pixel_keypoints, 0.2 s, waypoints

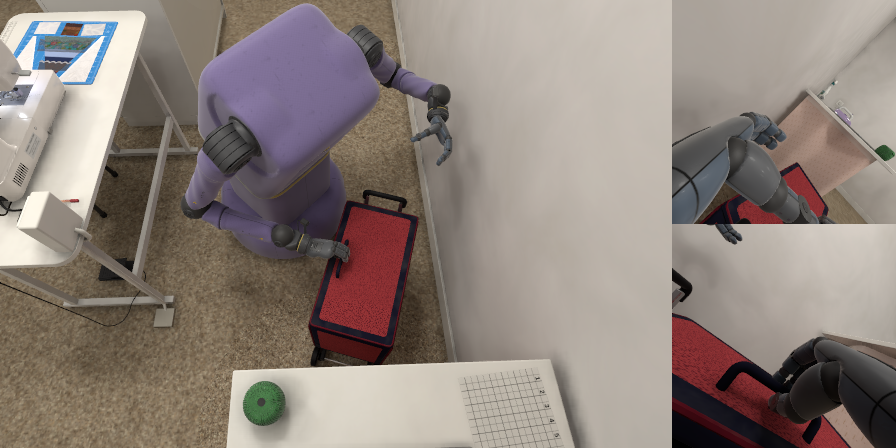R 22 103 1235, 67 49 56, 67 -5 -74, 8, tips 17 28 106, 26 52 107, 7 52 107. L 272 -222 1148, -70 69 -18, -72 -66 22, 83, tips 17 11 104, 26 -92 107, 7 -92 107. Camera 1635, 0 -46 -89

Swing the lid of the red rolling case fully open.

R483517483506544484510544490t499500500i500494500m500494500 L615349500
